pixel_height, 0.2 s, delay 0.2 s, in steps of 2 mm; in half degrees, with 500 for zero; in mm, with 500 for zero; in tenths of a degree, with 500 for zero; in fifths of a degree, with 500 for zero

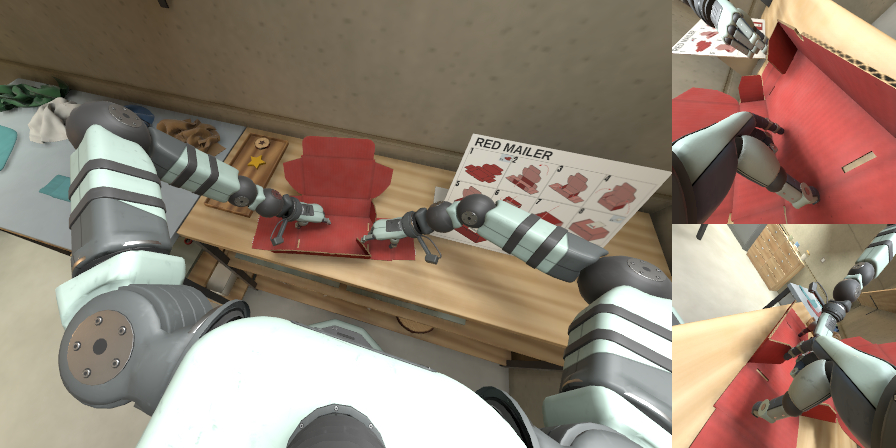R 115 634 278, -14 99 4, -98 -14 11, 48, tips 13 -2 104, 12 80 104, 5 37 63, -8 34 55. L -65 670 357, 0 98 18, -99 2 -15, 58, tips 12 11 102, 13 -83 105, 5 -37 63, -8 -34 55. Base. Head 18 62. Camera 1462, 0 88 47, 100 0 0

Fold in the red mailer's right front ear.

R367249411497498500501t500501500i500502500m500500500r500500500 L312227388499500502485t504495501i502509502m500500500r500500500 B500500500
